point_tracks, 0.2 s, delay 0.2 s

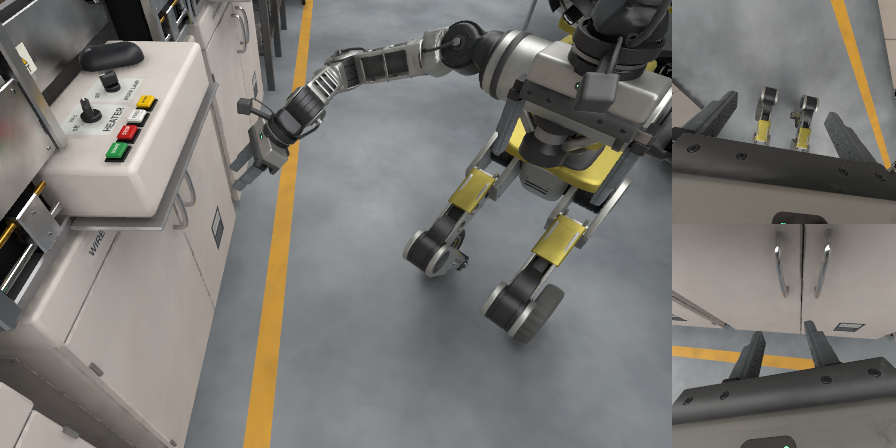R -207 -103 847, -71 58 40, -27 -74 61, 50. L 245 -66 461, -2 67 74, -71 -53 46, 110. Camera 1225, 2 -67 -74
0: (274.0, 136.3, 0.800)
1: (239.0, 185.5, 0.826)
2: (235.1, 163.3, 0.869)
10: (601.8, 64.9, 0.372)
11: (497.3, 140.6, 0.491)
12: (605.6, 193.8, 0.431)

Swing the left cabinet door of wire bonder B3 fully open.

0: (257.4, 155.0, 0.819)
1: (214.5, 196.3, 0.833)
2: (215.2, 174.4, 0.879)
10: (610.0, 59.0, 0.365)
11: (502.2, 137.5, 0.484)
12: (613.3, 190.8, 0.424)
